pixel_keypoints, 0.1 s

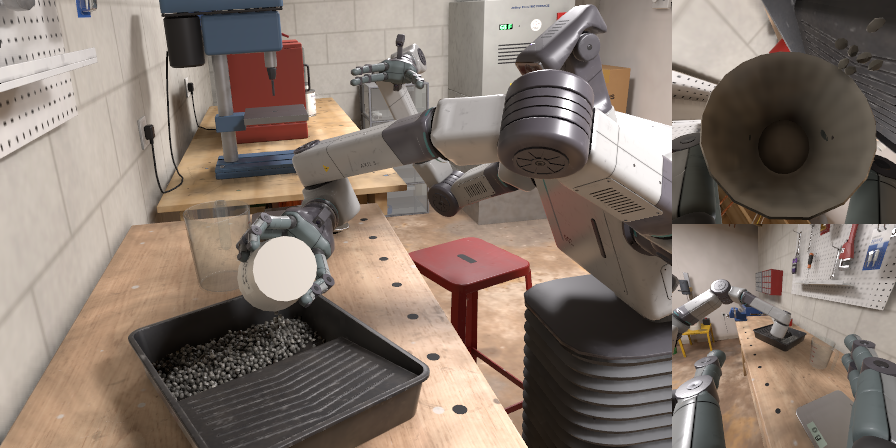R 114 -319 1314, -32 41 -86, -95 -18 27, 126, tips 0 -75 146, 12 74 147, -12 74 147. L -75 62 764, -29 42 -86, 75 66 7, 78, tips 0 50 145, 12 -45 146, -12 -45 146. Camera 477, -6 -94 -34

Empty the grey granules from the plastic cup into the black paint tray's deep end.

R562270500582291500519280500 L478508509473596508425534511t500483499i500512499m500513499
